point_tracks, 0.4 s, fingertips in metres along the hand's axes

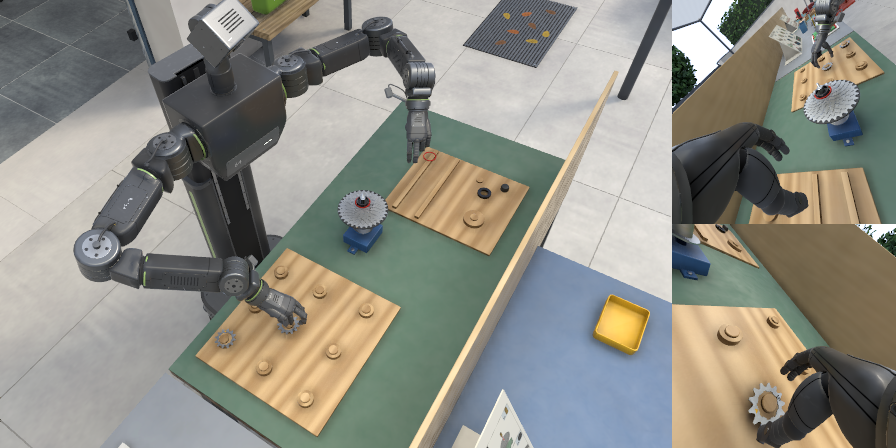R -123 231 1365, 7 62 78, 97 13 -19, 64, tips 12 1 104, 20 78 105, 5 78 105, -8 34 56, -18 33 50. L 206 -199 1491, 4 63 77, 3 -78 63, 49, tips 13 -8 104, 20 -70 105, 5 -70 106, -8 -33 56, -18 -33 50. Base. Camera 1259, -4 -62 -78
0: (278.9, 290.0, 1.271)
1: (270.2, 312.6, 1.373)
2: (302.2, 318.1, 1.357)
3 thumb: (0.012, 0.001, 0.104)
4 index: (0.020, 0.078, 0.105)
5 middle: (0.005, 0.078, 0.105)
6 ring: (-0.008, 0.034, 0.056)
7 little: (-0.018, 0.033, 0.050)
10: (413.4, 116.1, 1.398)
11: (409.7, 141.8, 1.512)
12: (411.1, 159.4, 1.469)
13 thumb: (0.013, -0.008, 0.104)
14 index: (0.020, -0.070, 0.105)
15 middle: (0.005, -0.070, 0.106)
16 ring: (-0.008, -0.033, 0.056)
17 little: (-0.018, -0.033, 0.050)
base: (0.000, 0.000, 0.000)

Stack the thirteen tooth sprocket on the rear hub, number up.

0: (276.4, 293.9, 1.275)
1: (267.8, 316.0, 1.376)
2: (299.6, 321.7, 1.360)
4 index: (0.020, 0.077, 0.105)
7 little: (-0.017, 0.033, 0.051)
10: (416.1, 114.1, 1.402)
11: (412.0, 139.8, 1.517)
12: (414.0, 157.3, 1.473)
13 thumb: (0.013, -0.009, 0.104)
15 middle: (0.005, -0.071, 0.106)
17 little: (-0.018, -0.034, 0.050)
